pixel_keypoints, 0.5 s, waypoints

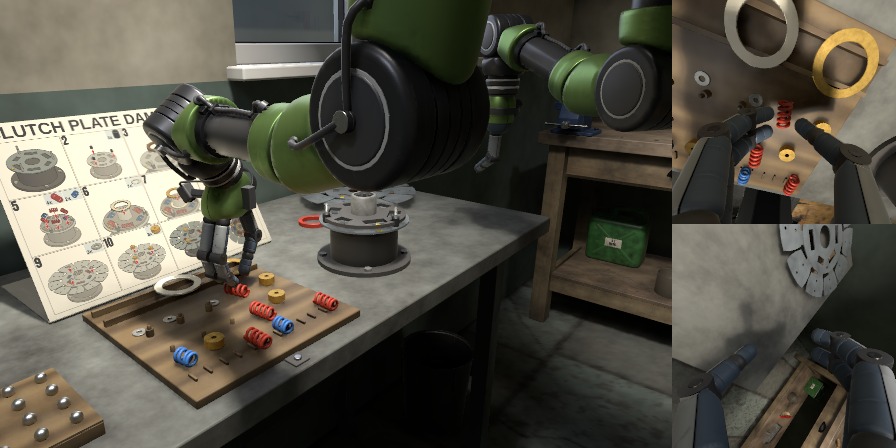R 283 -150 1053, -15 56 81, -21 -82 53, 60, tips 0 -39 145, 12 38 146, -12 38 146. L -149 69 759, 1 95 32, 47 -29 83, 23, tips 0 21 146, 12 -19 147, -12 -19 147. Base. Camera 347, -1 -95 -32

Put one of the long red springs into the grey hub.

R660325500643414498628367501t500500499i500500500m500500500 L394473511408580507392595513t500500500i500500501m500500500 B500500500
